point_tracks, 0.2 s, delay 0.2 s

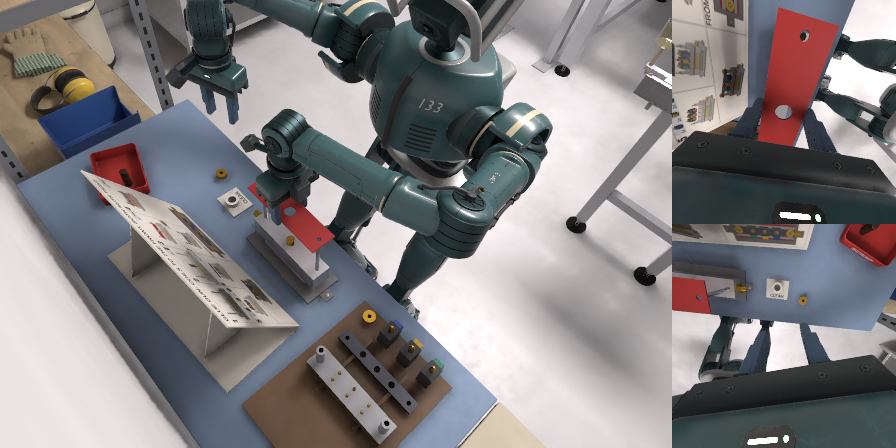R -230 -226 993, -7 56 83, -88 -42 21, 44. L -91 -29 958, -5 56 83, 74 -54 41, 55. Base. Camera 984, 6 -55 -83
0: (213.1, 61.8, 0.894)
1: (234.4, 117.1, 0.986)
2: (208.1, 105.3, 1.000)
10: (286.6, 168.3, 0.858)
11: (303.1, 198.3, 0.973)
12: (273.3, 218.6, 0.942)
base: (0.000, 0.000, 0.000)

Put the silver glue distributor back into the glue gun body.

0: (213.4, 62.3, 0.894)
1: (234.7, 117.5, 0.986)
2: (208.4, 105.5, 1.000)
10: (286.8, 170.8, 0.864)
11: (301.9, 201.1, 0.978)
12: (274.6, 219.7, 0.949)
